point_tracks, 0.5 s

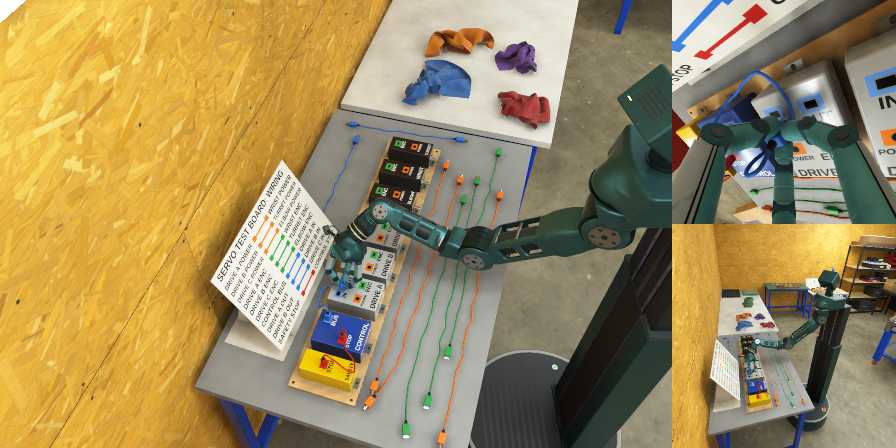R 20 158 1728, -13 83 54, 96 -2 27, 6, tips 0 -13 151, 5 3 148, -13 8 152. Base. Camera 1556, -5 -62 -78
0: (348.5, 245.0, 1.663)
1: (337.6, 280.5, 1.724)
2: (346.8, 280.0, 1.731)
3: (0.000, -0.013, 0.151)
4: (0.005, 0.003, 0.148)
5: (-0.013, 0.008, 0.152)
base: (0.000, 0.000, 0.000)

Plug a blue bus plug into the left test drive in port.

0: (343.9, 247.2, 1.655)
1: (334.3, 282.7, 1.718)
2: (341.3, 282.4, 1.723)
3: (0.000, 0.003, 0.143)
4: (-0.008, -0.004, 0.139)
5: (0.009, -0.004, 0.137)
